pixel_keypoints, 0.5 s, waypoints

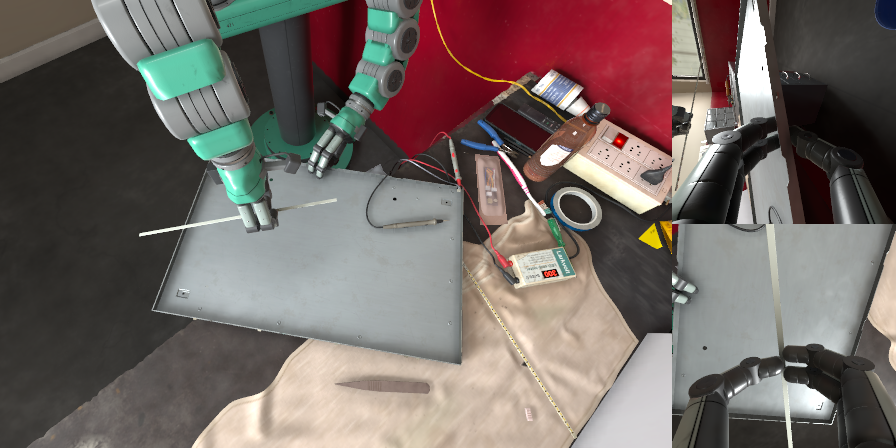R -116 -18 562, 13 51 85, 10 85 -52, 0, tips 0 -9 129, 12 7 131, -12 6 130. L -39 -120 734, -55 82 13, 26 2 97, 1, tips 0 10 144, 12 -8 146, -12 -7 146. Camera 1395, 2 -40 -92

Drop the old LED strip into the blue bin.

R271354523333420515329433519t500503499i500499499m500496498 L512349499483419495480417504t500486492i500503499m500505498
